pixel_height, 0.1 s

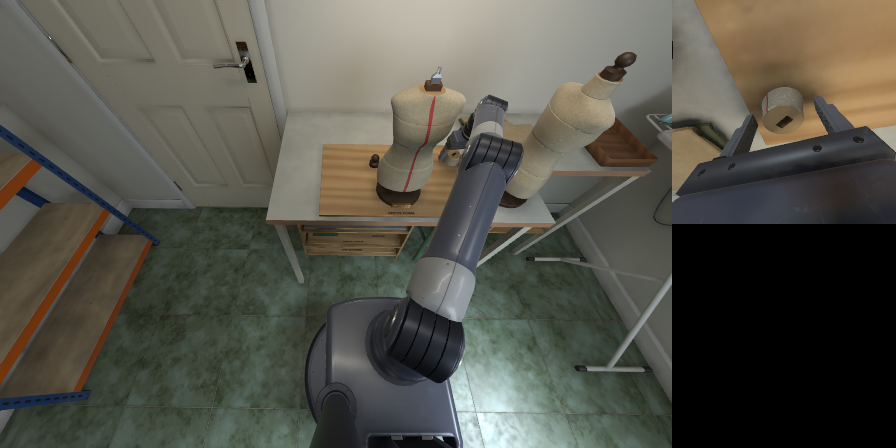R 452 626 700, -3 98 21, -99 0 -10, 83. Base. Camera 664, 0 85 53, 100 0 0

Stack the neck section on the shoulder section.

R451156034500500500500 B500500500
